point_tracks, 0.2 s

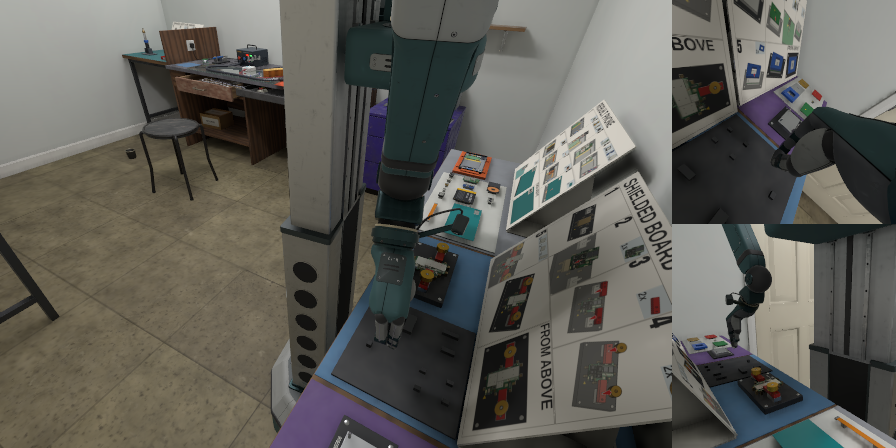R 84 167 473, 6 84 54, -35 52 -78, 0, tips 15 41 124, 17 52 126, 7 44 65. Base. Camera 483, 4 -81 -58
0: (394.9, 275.3, 0.408)
1: (393.5, 331.5, 0.481)
2: (390.6, 342.3, 0.465)
3: (0.015, 0.041, 0.124)
4: (0.017, 0.052, 0.126)
5: (0.007, 0.044, 0.065)
base: (0.000, 0.000, 0.000)

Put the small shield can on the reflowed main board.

0: (395.8, 275.6, 0.408)
1: (394.0, 331.8, 0.480)
2: (391.1, 342.7, 0.465)
3: (0.015, 0.048, 0.122)
4: (0.018, 0.045, 0.123)
base: (-0.015, -0.001, 0.075)
